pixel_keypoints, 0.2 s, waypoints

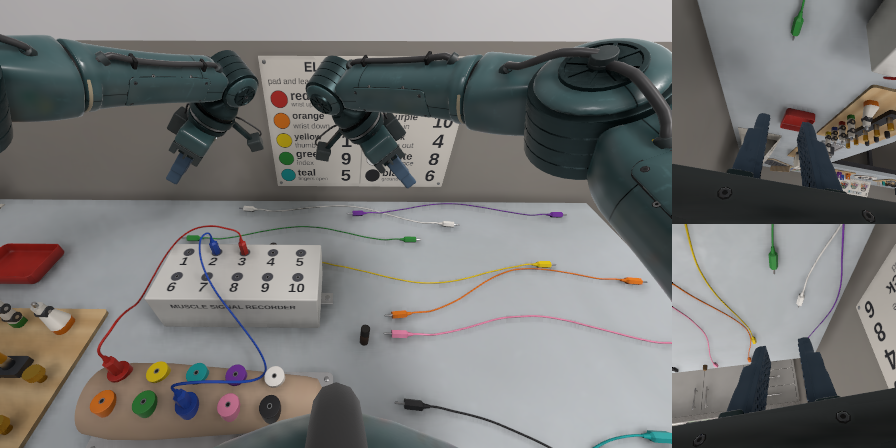R 125 -90 555, 63 51 59, -17 -65 74, 28. L -292 -98 559, -65 57 51, 0 66 -75, 28. Base. Head 0 42. Camera 484, 0 -74 -67

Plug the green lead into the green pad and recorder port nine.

R527428616564493606557471600 L384418613354487606362466599 B500500500 E498501
